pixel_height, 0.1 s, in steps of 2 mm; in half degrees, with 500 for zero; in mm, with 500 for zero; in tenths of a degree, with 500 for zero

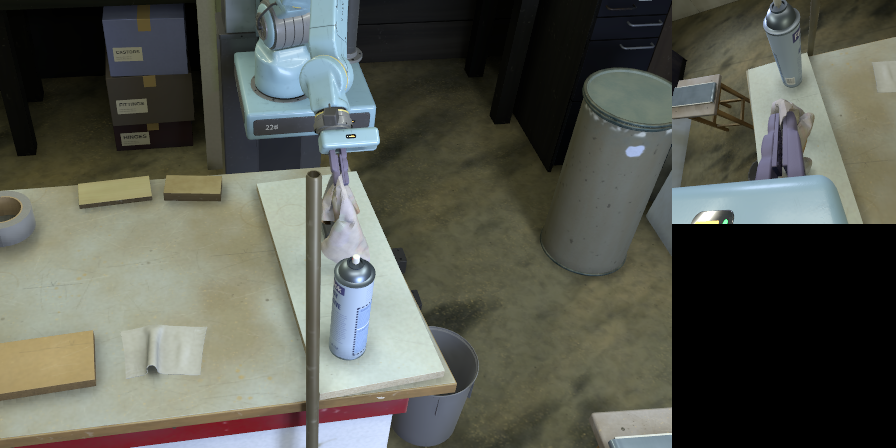R 59 928 1136, 16 56 -81, -98 0 -19, 2. Base. Camera 2034, 4 67 74, 100 -6 0

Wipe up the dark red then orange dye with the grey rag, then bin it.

R339178553500500500498 B500500500
